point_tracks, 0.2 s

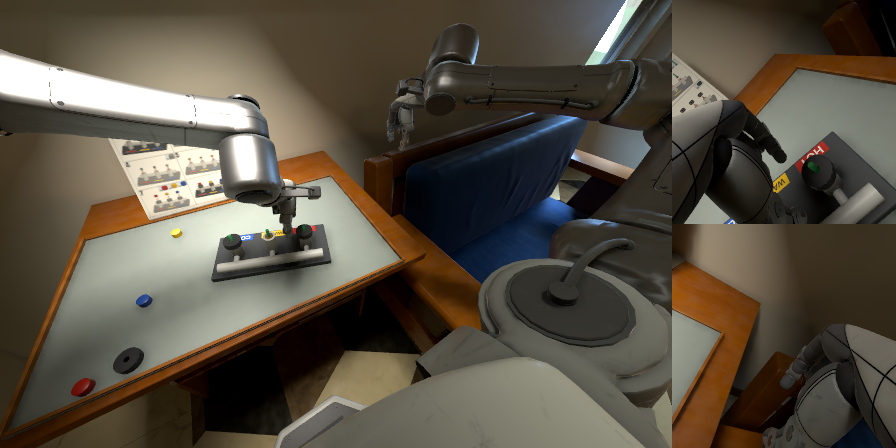R 167 -226 621, 0 71 70, -24 -68 69, 29, tips 14 20 134, 17 82 135, 7 47 80, -11 43 71. L -107 -4 536, 1 71 71, 6 70 -71, 33, tips 13 -16 134, 16 -85 136, 6 -47 80, -11 -44 71. Base. Camera 503, 0 -71 -70
0: (404.9, 93.1, 0.537)
1: (399.2, 145.4, 0.604)
2: (391.7, 137.9, 0.638)
3: (0.014, 0.020, 0.134)
4: (0.017, 0.082, 0.135)
5: (0.007, 0.047, 0.080)
6: (-0.011, 0.043, 0.071)
10: (281.5, 178.6, 0.451)
11: (289.5, 229.2, 0.517)
12: (291.4, 213.6, 0.555)
13: (0.013, -0.016, 0.134)
14: (0.016, -0.085, 0.136)
15: (0.006, -0.047, 0.080)
16: (-0.011, -0.044, 0.071)
base: (0.000, 0.000, 0.000)

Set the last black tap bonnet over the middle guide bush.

0: (404.6, 93.1, 0.537)
1: (398.9, 145.4, 0.604)
2: (391.5, 137.8, 0.638)
3: (0.014, 0.019, 0.134)
6: (-0.011, 0.044, 0.071)
10: (264.4, 184.7, 0.431)
11: (276.4, 236.5, 0.497)
12: (275.7, 220.0, 0.534)
15: (0.006, -0.048, 0.079)
